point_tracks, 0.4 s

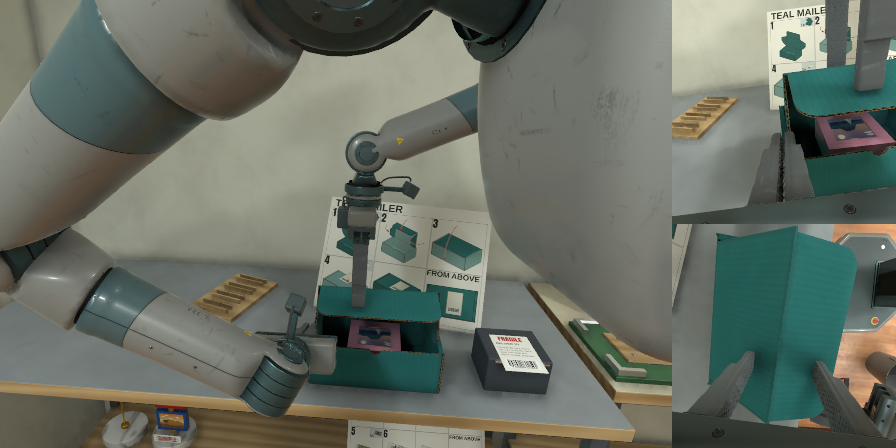R 43 125 783, -4 97 23, -8 23 -97, 75. L -50 199 776, 11 2 99, 99 3 -11, 4. Base. Camera 561, 3 -95 -32
0: (361.0, 227.9, 0.755)
1: (358.5, 280.4, 0.829)
2: (357.1, 299.8, 0.737)
10: (295.2, 347.3, 0.656)
11: (314.6, 330.2, 0.774)
12: (302.2, 329.4, 0.777)
base: (0.000, 0.000, 0.000)

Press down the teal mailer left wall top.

0: (361.2, 228.4, 0.756)
1: (358.8, 280.6, 0.830)
2: (357.4, 300.3, 0.738)
10: (278.2, 320.5, 0.707)
11: (311.5, 323.4, 0.812)
12: (302.5, 320.8, 0.820)
